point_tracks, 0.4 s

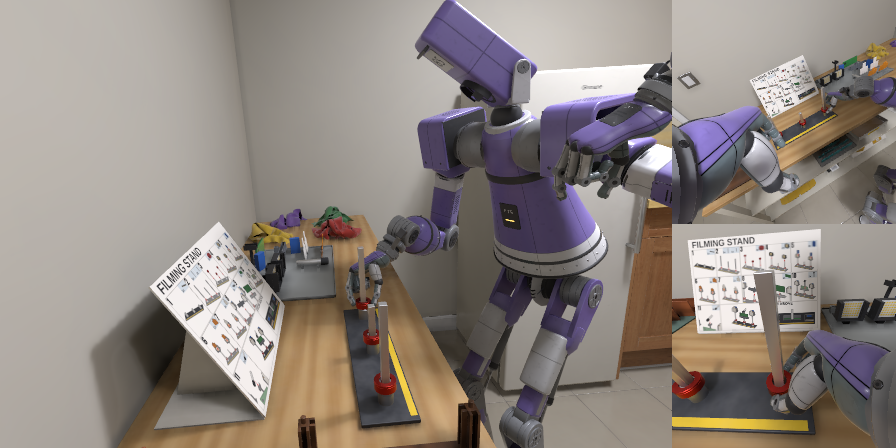R 69 197 935, -5 93 -35, -98 2 19, 22, tips 14 21 124, 15 71 125, 7 44 64, -10 41 57. L 389 -52 575, 8 87 48, 100 -5 -7, 29, tips 15 -16 124, 15 -78 125, 7 -43 74, -10 -40 66. Base. Camera 1283, -6 -97 -25
0: (362.9, 254.9, 0.978)
1: (370.1, 300.2, 0.931)
2: (353.9, 299.9, 0.939)
3: (0.014, 0.021, 0.124)
4: (0.015, 0.071, 0.125)
5: (0.007, 0.044, 0.064)
6: (-0.010, 0.041, 0.057)
10: (603.5, 112.6, 0.516)
11: (598.6, 189.3, 0.573)
12: (565.8, 191.0, 0.576)
13: (0.015, -0.016, 0.124)
14: (0.015, -0.078, 0.125)
15: (0.007, -0.043, 0.074)
16: (-0.010, -0.040, 0.066)
base: (0.000, 0.000, 0.000)

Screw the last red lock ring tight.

0: (360.5, 255.0, 0.977)
1: (370.2, 300.1, 0.931)
2: (352.6, 300.4, 0.937)
3: (0.013, 0.018, 0.124)
4: (0.015, 0.074, 0.125)
5: (0.007, 0.044, 0.066)
6: (-0.010, 0.041, 0.058)
10: (603.2, 113.1, 0.516)
11: (598.3, 189.8, 0.573)
12: (565.5, 191.5, 0.576)
13: (0.014, -0.015, 0.124)
16: (-0.010, -0.040, 0.065)
